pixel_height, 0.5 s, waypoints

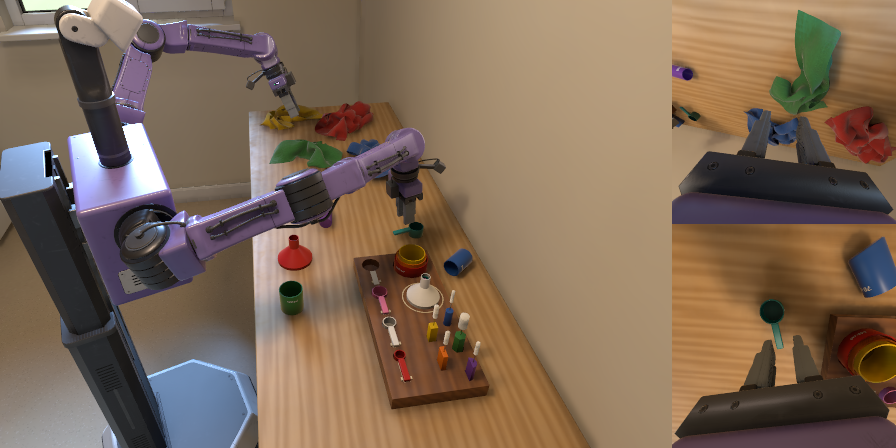R 178 757 1016, 10 99 4, 35 0 -94, 27. L -138 666 1456, 40 91 -14, 1 14 99, 37. Base. Camera 844, 0 61 79, 100 0 0

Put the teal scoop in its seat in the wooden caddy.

R404215075501500497500 L293110178 B500500500
